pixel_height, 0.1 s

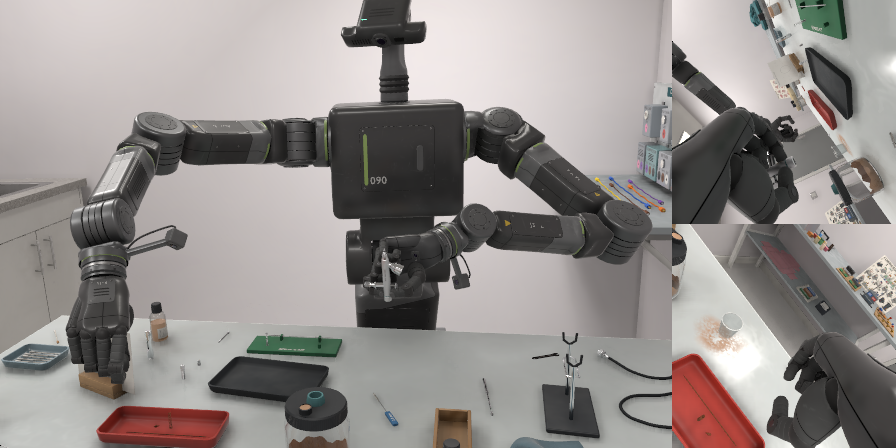R -306 389 751, 1 100 -7, 22 -7 -97, 10, tips 17 29 107, 18 64 108, 6 44 74, -10 40 66, -21 39 60. L 63 352 930, -37 29 -88, 92 -1 -39, 0, tips 18 -35 106, 19 -55 108, 7 -45 62, -11 -43 55, -23 -42 51. Base. Camera 502, -1 24 97, 100 4 0

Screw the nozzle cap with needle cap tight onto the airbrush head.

R119381109500502500500t500500500i499499500m500500500r500500500l500500500 L384294150500500500499t502484491i504515489m500500499r500500500l501500499
